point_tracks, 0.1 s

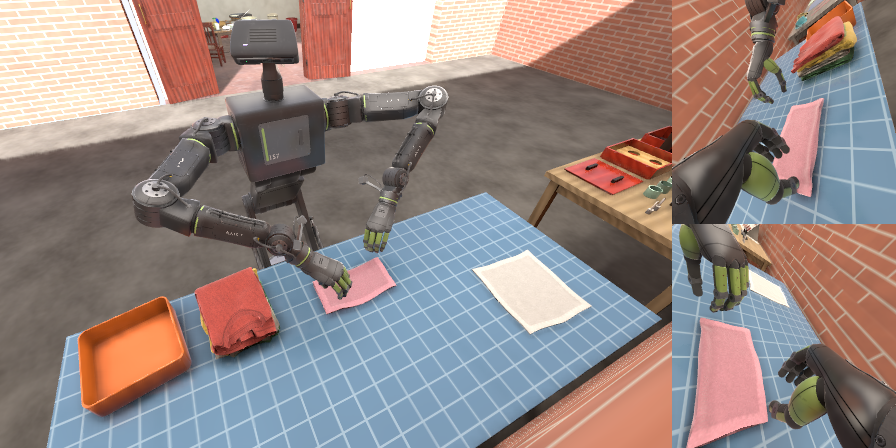R -5 176 873, 15 73 67, 96 4 -26, 36, tips 15 21 124, 21 72 125, 4 72 125, -13 73 122, -27 74 109. L 119 63 1005, -4 82 57, 45 -49 74, 36, tips 15 -21 125, 21 -72 125, 4 -73 125, -13 -73 122, -27 -75 109. Base. Camera 1607, 0 -74 -68
0: (326.0, 257.0, 0.793)
1: (323.7, 283.7, 0.880)
2: (342.6, 285.5, 0.865)
3: (0.015, 0.021, 0.124)
4: (0.021, 0.072, 0.125)
5: (0.004, 0.072, 0.125)
6: (-0.013, 0.073, 0.122)
7: (-0.027, 0.074, 0.109)
10: (375.5, 211.4, 0.936)
11: (374.2, 237.6, 1.026)
12: (367.9, 246.8, 0.984)
13: (0.015, -0.021, 0.125)
14: (0.021, -0.072, 0.125)
15: (0.004, -0.073, 0.125)
16: (-0.013, -0.073, 0.122)
17: (-0.027, -0.075, 0.109)
base: (0.000, 0.000, 0.000)

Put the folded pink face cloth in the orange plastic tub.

0: (330.0, 259.7, 0.784)
1: (326.0, 286.1, 0.872)
2: (345.5, 286.5, 0.862)
7: (-0.027, 0.075, 0.109)
10: (374.2, 212.7, 0.931)
11: (374.4, 238.4, 1.021)
12: (366.4, 247.5, 0.983)
